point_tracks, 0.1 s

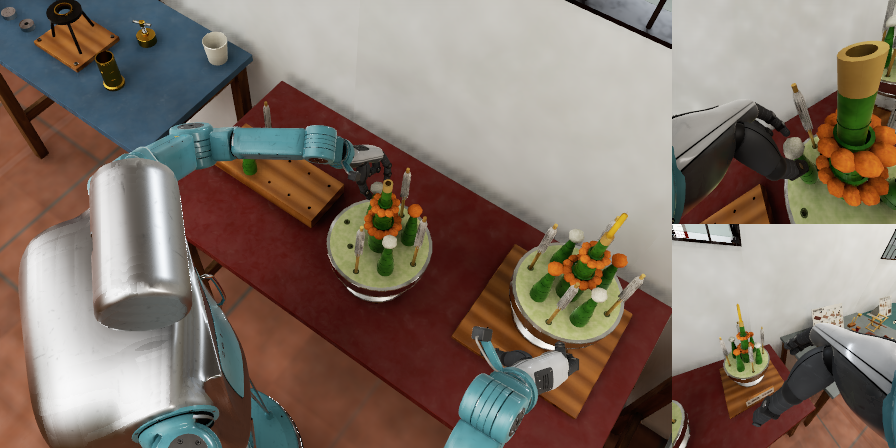R 298 202 1027, -4 -8 100, 100 -3 3, 96, tips 15 -12 123, 21 106 124, 4 106 125. L 92 -91 1506, 23 68 69, -67 63 -40, 29, tips 22 -15 125, 21 -77 126, 5 -40 64. Camera 1533, 1 -51 -86
0: (551.3, 374.3, 0.907)
1: (487.2, 351.9, 1.025)
2: (559.7, 349.4, 1.029)
3: (0.015, -0.012, 0.123)
4: (0.021, 0.106, 0.124)
5: (0.004, 0.106, 0.125)
10: (364.3, 144.2, 1.423)
11: (367.9, 190.3, 1.496)
12: (381.3, 177.6, 1.516)
13: (0.022, -0.015, 0.125)
14: (0.021, -0.077, 0.126)
15: (0.005, -0.040, 0.064)

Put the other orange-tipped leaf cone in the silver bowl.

10: (362.2, 143.3, 1.425)
11: (366.0, 189.3, 1.498)
12: (379.3, 176.7, 1.517)
13: (0.021, -0.015, 0.125)
14: (0.021, -0.077, 0.125)
